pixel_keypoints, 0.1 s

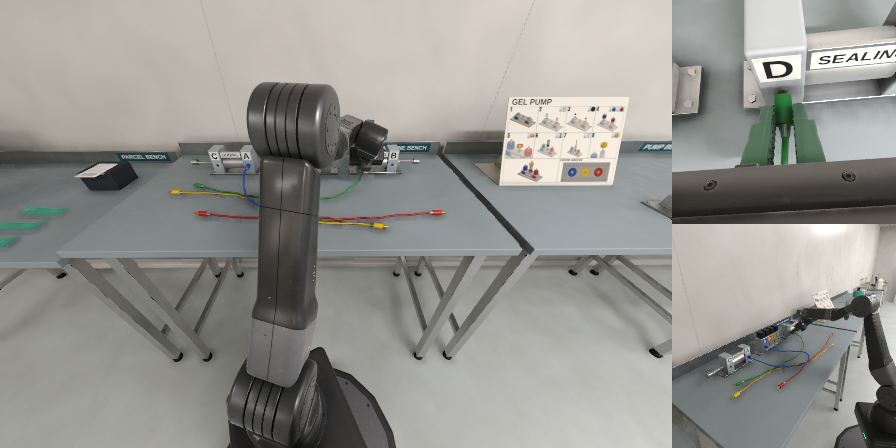R 100 -218 845, 0 8 100, 100 0 0, 14. Base. Camera 416, 0 -77 -63

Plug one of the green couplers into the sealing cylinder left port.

R530392514523410512528410512 B500500500
